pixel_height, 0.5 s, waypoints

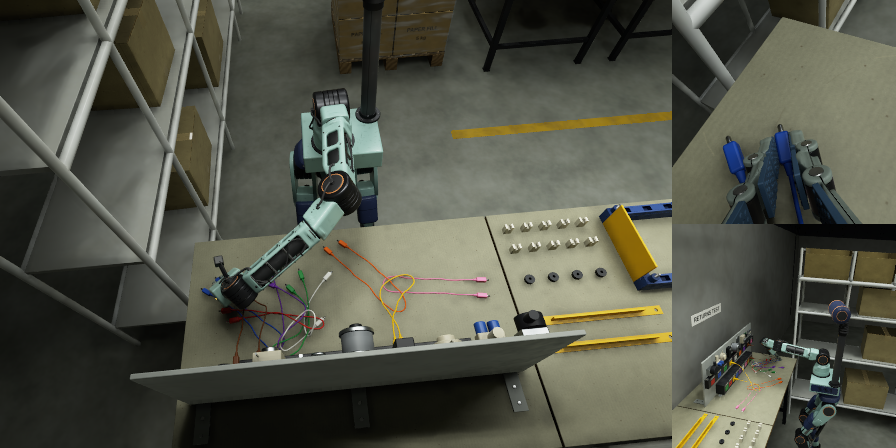R -396 1140 501, -46 77 44, 68 0 73, 13. Base. Camera 1164, -3 85 53, 100 3 0

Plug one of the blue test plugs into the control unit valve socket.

R205264144501437504487 B500500500
